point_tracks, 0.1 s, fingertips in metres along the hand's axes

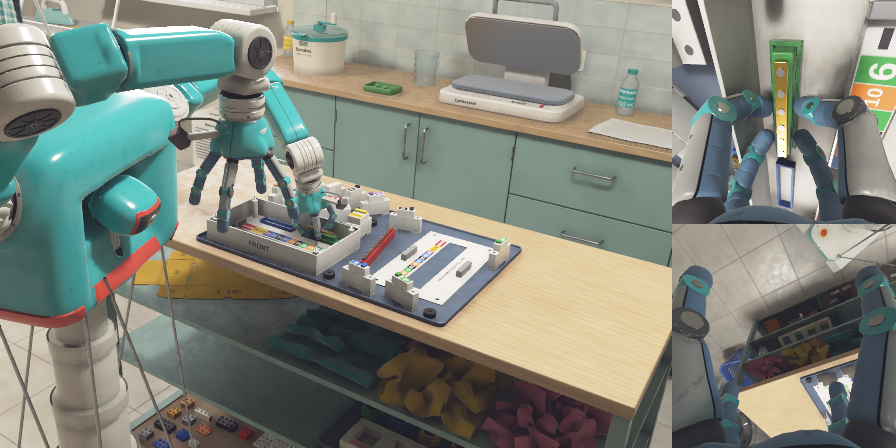R -129 -28 1011, -4 91 41, 25 -38 89, 126, tips 0 -73 123, 72 0 123, 0 72 123, -72 0 123. L -47 15 1742, 11 78 62, 20 59 -78, 27, tips 0 20 123, 20 0 122, 0 -21 122, -21 0 122. Base. Camera 756, 4 -91 -40
0: (241.0, 119.2, 0.963)
1: (221.9, 223.4, 0.946)
2: (260.5, 185.3, 1.076)
3 thumb: (0.000, -0.073, 0.123)
4 index: (0.072, 0.000, 0.123)
5 middle: (0.000, 0.072, 0.123)
6 ring: (-0.072, 0.000, 0.123)
10: (308.7, 188.5, 1.668)
11: (317.0, 235.0, 1.724)
12: (313.4, 223.2, 1.761)
13 thumb: (0.000, 0.020, 0.123)
14 index: (0.020, 0.000, 0.122)
15 middle: (0.000, -0.021, 0.122)
16 ring: (-0.021, 0.000, 0.122)
base: (0.000, 0.000, 0.000)

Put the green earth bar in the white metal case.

0: (241.1, 119.2, 0.963)
1: (222.1, 223.4, 0.946)
2: (260.6, 185.4, 1.076)
10: (308.8, 188.4, 1.669)
11: (317.2, 235.1, 1.724)
12: (313.5, 223.1, 1.761)
14 index: (0.021, 0.000, 0.122)
